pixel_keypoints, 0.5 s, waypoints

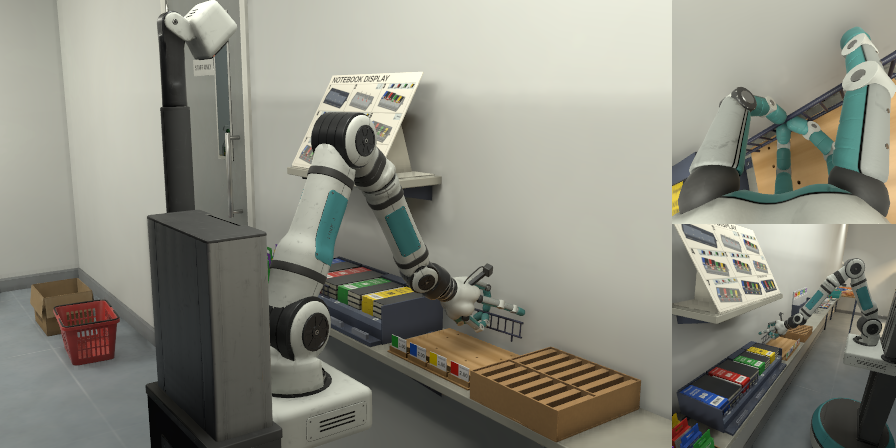R 364 216 1714, 72 43 55, -43 89 -13, 6, tips 0 -9 131, 90 -30 144, 7 9 132, -8 9 132, -91 -29 144. Base. Camera 637, -2 -98 -19

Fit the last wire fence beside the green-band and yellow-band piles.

R584571503622591498617600501t500503498i499500500m497496497r503497497l502500501 B500500500
